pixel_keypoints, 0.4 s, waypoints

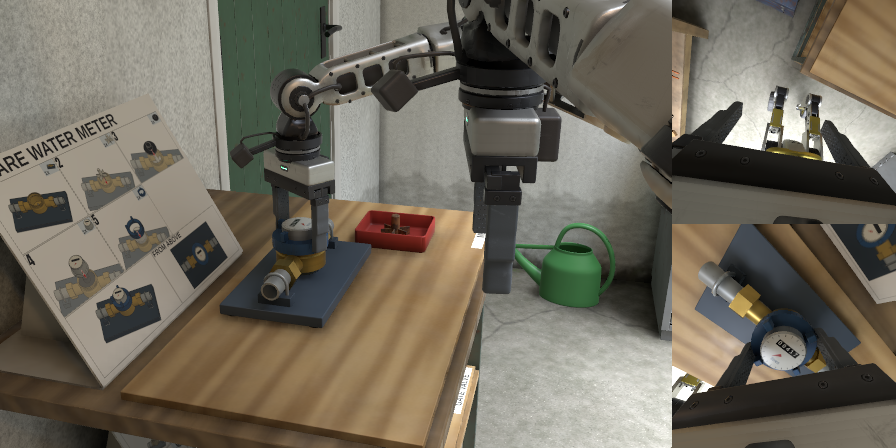R -52 15 1139, 1 93 37, -62 -28 73, 81. L 127 18 637, 1 93 37, 10 -37 92, 110. Base. Camera 526, -1 -93 -37

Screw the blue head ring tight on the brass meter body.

R460397499486533492443496506 L662317500 B500500500
